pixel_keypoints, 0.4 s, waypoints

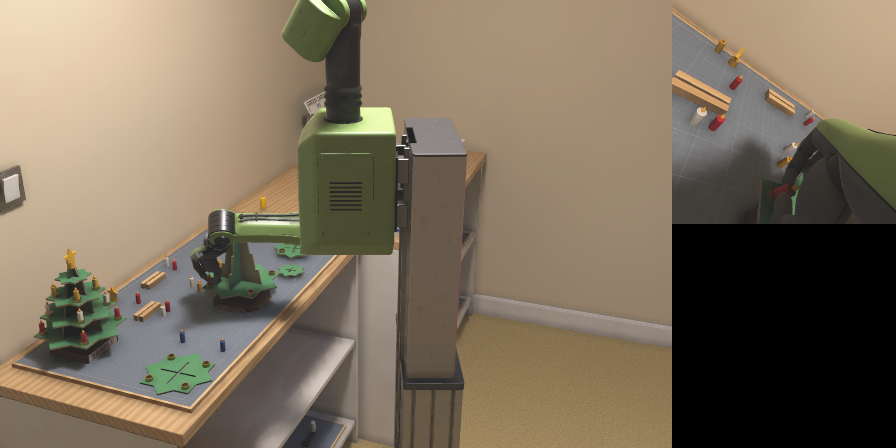R -324 150 1926, 15 84 52, -70 -27 66, 1, tips 18 34 106, 19 57 108, 7 44 65, -10 42 58. Base. Camera 949, -1 -92 -38

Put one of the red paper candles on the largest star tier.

R363528500378588499372582501t500498500i500502500m500500500r500499501 B500500500
